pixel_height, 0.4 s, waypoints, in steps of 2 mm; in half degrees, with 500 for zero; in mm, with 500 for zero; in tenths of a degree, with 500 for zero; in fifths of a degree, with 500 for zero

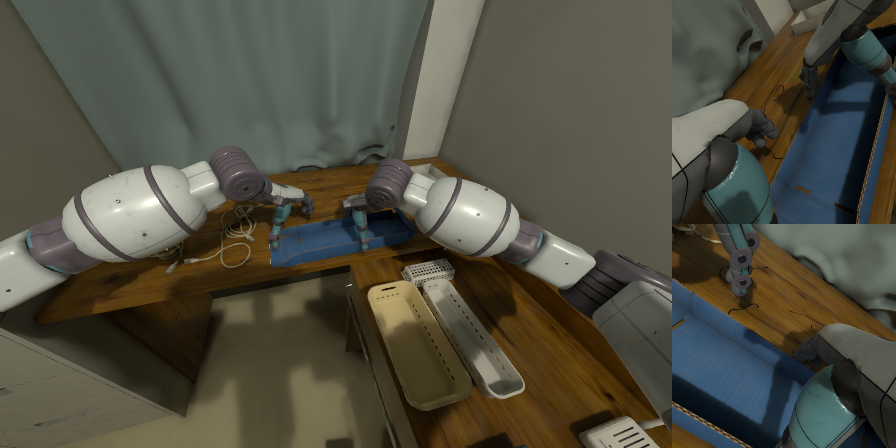R 65 478 532, 1 100 -5, -29 5 96, 119, tips 22 -11 153, 29 139 149, 6 135 152. L -124 431 502, 1 100 1, -45 1 -89, 119, tips 22 26 144, 30 -143 146, 5 -143 147. Base. Head -9 40. Camera 610, 0 64 77, 100 0 0

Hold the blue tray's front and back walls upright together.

R355232064498500499492t500508502i500493503m500496501 L290226090500466501500t500500500m500500500 B500500500
